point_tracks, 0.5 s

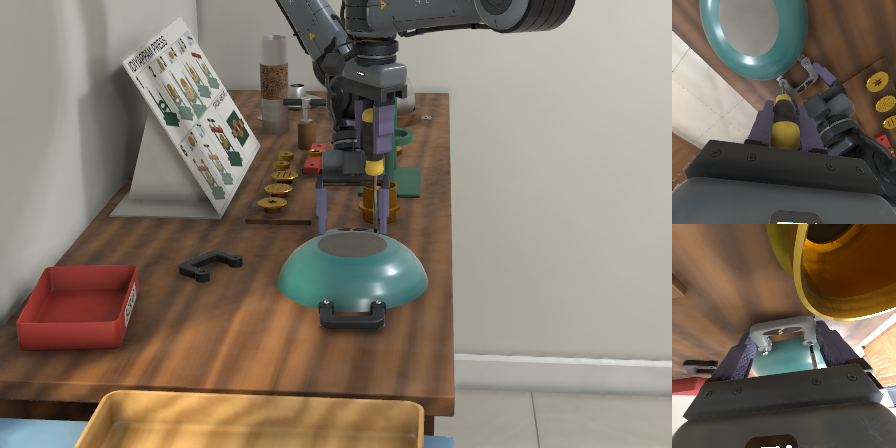R 26 8 1762, -1 99 -17, 100 0 -2, 85. L 57 -123 1681, 0 94 34, -58 -28 76, 30. Base. Camera 643, -1 -94 -35
0: (351.8, 153.4, 1.783)
1: (318.3, 227.7, 1.763)
2: (384.9, 227.9, 1.762)
10: (373.8, 61.9, 1.640)
11: (363.1, 137.3, 1.700)
12: (383.3, 144.7, 1.662)
base: (0.000, 0.000, 0.000)

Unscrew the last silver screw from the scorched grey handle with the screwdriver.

0: (352.1, 153.4, 1.783)
1: (321.7, 227.6, 1.763)
2: (382.0, 227.9, 1.762)
10: (374.0, 63.6, 1.638)
11: (367.3, 142.8, 1.679)
12: (380.6, 142.2, 1.681)
